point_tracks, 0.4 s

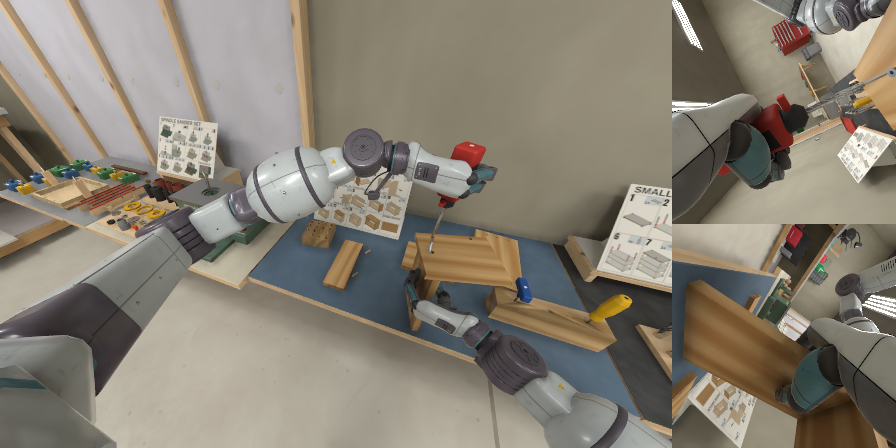R 244 153 636, 4 -63 78, -100 -3 3, 11, tips 19 39 153, 32 71 155, 6 72 154. L 306 -106 467, 92 -18 35, -40 -52 76, 0, tips 14 -54 142, 28 -39 132, 7 -43 97. Base. Head 22 38. Camera 1446, 0 -79 -62
0: (433.5, 317.4, 0.543)
1: (426.6, 277.3, 0.635)
2: (415.4, 276.8, 0.636)
3: (0.019, 0.039, 0.153)
4: (0.032, 0.071, 0.155)
5: (0.006, 0.072, 0.154)
10: (438.6, 178.7, 0.424)
11: (477.7, 170.7, 0.474)
12: (486.3, 174.0, 0.459)
13: (0.014, -0.054, 0.142)
14: (0.028, -0.039, 0.132)
15: (0.007, -0.043, 0.097)
base: (0.000, 0.000, 0.000)
head: (0.378, 0.666)

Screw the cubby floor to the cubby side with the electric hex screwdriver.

0: (433.4, 317.4, 0.541)
1: (424.4, 276.9, 0.633)
2: (417.2, 276.7, 0.634)
3: (0.022, 0.077, 0.137)
4: (0.029, 0.044, 0.142)
5: (0.007, 0.058, 0.147)
10: (411.8, 174.2, 0.419)
11: (454.6, 165.8, 0.469)
12: (462.5, 168.9, 0.453)
13: (0.018, -0.076, 0.132)
14: (0.027, -0.035, 0.128)
15: (0.009, -0.039, 0.093)
